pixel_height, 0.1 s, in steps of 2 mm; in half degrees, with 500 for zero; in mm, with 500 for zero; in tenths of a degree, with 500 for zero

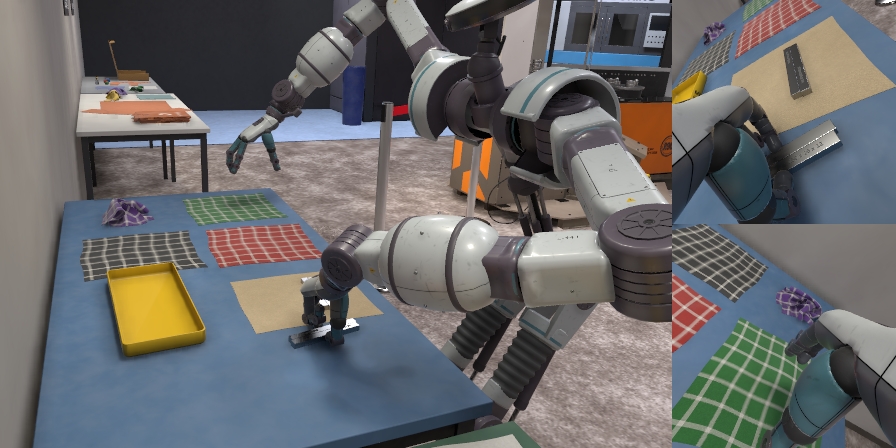R -243 444 1812, 0 100 0, -93 0 -37, 119, tips 21 -14 152, 30 130 154, 6 130 155. L -2 585 1002, 0 100 0, 54 0 -84, 13, tips 24 -36 133, 26 -83 134, 9 -55 78. Base. Camera 1433, 1 33 94, 100 -4 0

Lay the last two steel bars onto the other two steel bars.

R254166495t500500500i500500500 L322333428500500500487t501487495i502513495m500500501 B500500500
